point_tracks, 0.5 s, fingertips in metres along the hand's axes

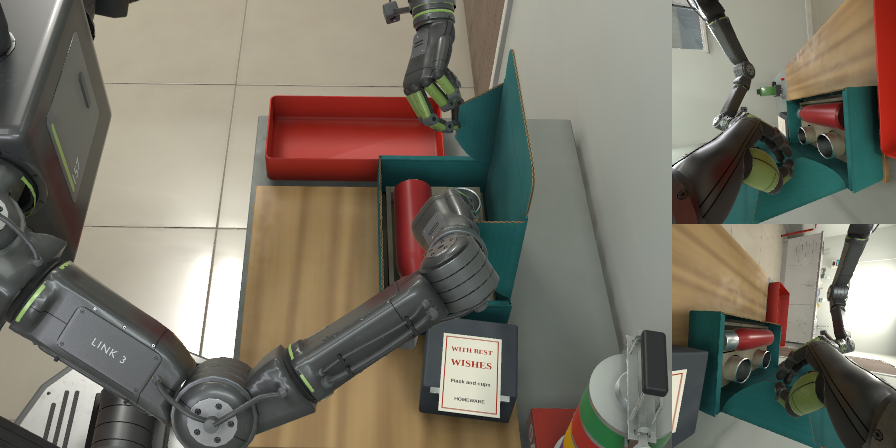R 169 22 1137, 58 11 81, -61 -60 52, 3, tips 18 41 119, 22 59 122, 6 60 122, -10 40 61, -21 40 55. L 172 -149 1279, 58 78 24, 63 -61 48, 3, tips 18 -40 120, 22 -58 122, 6 -58 121, -10 -40 61, -21 -40 55. Camera 1086, 0 -63 -77
0: (420.0, 230.7, 1.040)
1: (473.2, 245.7, 1.131)
2: (460.8, 234.6, 1.143)
3 thumb: (0.018, 0.041, 0.119)
4 index: (0.022, 0.059, 0.122)
5 middle: (0.006, 0.060, 0.122)
6 ring: (-0.010, 0.040, 0.061)
7 little: (-0.021, 0.040, 0.055)
10: (407.7, 51.1, 1.249)
11: (458.4, 115.5, 1.284)
12: (449.4, 124.4, 1.273)
13 thumb: (0.018, -0.040, 0.120)
14 index: (0.022, -0.058, 0.122)
15 middle: (0.006, -0.058, 0.121)
16 ring: (-0.010, -0.040, 0.061)
17 little: (-0.021, -0.040, 0.055)

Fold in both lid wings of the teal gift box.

0: (420.4, 230.6, 1.040)
1: (482.6, 253.9, 1.123)
2: (452.2, 226.8, 1.152)
3 thumb: (0.013, 0.016, 0.126)
4 index: (0.024, 0.068, 0.125)
5 middle: (0.006, 0.068, 0.126)
6 ring: (-0.009, 0.040, 0.065)
7 little: (-0.021, 0.039, 0.058)
10: (407.9, 51.5, 1.249)
11: (464.7, 109.8, 1.292)
12: (443.0, 131.1, 1.265)
13 thumb: (0.013, -0.018, 0.126)
14 index: (0.024, -0.069, 0.125)
15 middle: (0.006, -0.069, 0.125)
16 ring: (-0.010, -0.040, 0.065)
17 little: (-0.021, -0.040, 0.058)
